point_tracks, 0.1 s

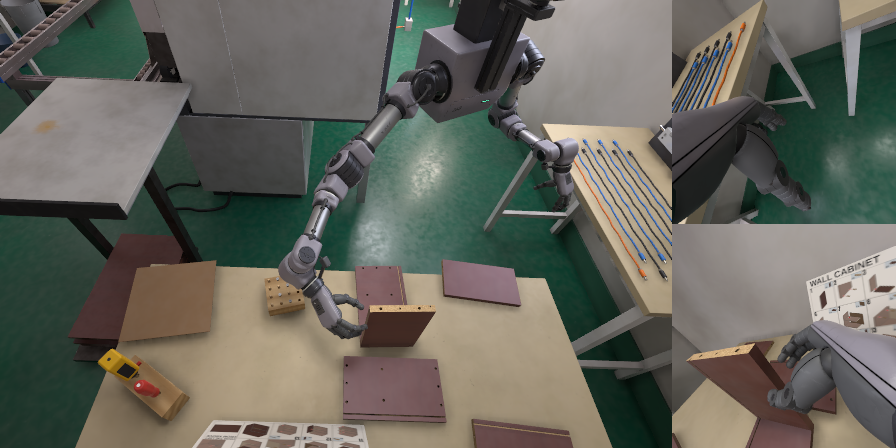R 66 250 907, 85 31 43, 2 79 -61, 42, tips 15 19 124, 23 75 125, 5 75 125, -13 76 122, -34 77 109. L 880 -107 1415, -15 45 88, -53 -79 32, 96, tips 15 12 123, 26 -104 125, 5 -106 125, -16 -106 122, -40 -102 103. Base. Camera 1855, 3 -61 -79
0: (320.7, 307.2, 0.855)
1: (358.7, 305.3, 0.926)
2: (360.2, 327.3, 0.888)
3: (0.015, 0.019, 0.124)
4: (0.023, 0.075, 0.125)
5: (0.005, 0.075, 0.125)
6: (-0.013, 0.076, 0.122)
7: (-0.034, 0.077, 0.109)
10: (566.8, 181.5, 1.309)
11: (535.4, 187.1, 1.433)
12: (555.5, 208.3, 1.396)
13: (0.015, 0.012, 0.123)
14: (0.026, -0.104, 0.125)
15: (0.005, -0.106, 0.125)
16: (-0.016, -0.106, 0.122)
17: (-0.040, -0.102, 0.103)
base: (0.000, 0.000, 0.000)

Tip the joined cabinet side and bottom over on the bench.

0: (324.4, 308.0, 0.860)
1: (362.0, 306.0, 0.930)
2: (363.7, 328.0, 0.893)
3: (0.015, 0.018, 0.124)
4: (0.023, 0.075, 0.126)
6: (-0.014, 0.076, 0.122)
14: (0.026, -0.105, 0.124)
17: (-0.040, -0.101, 0.103)
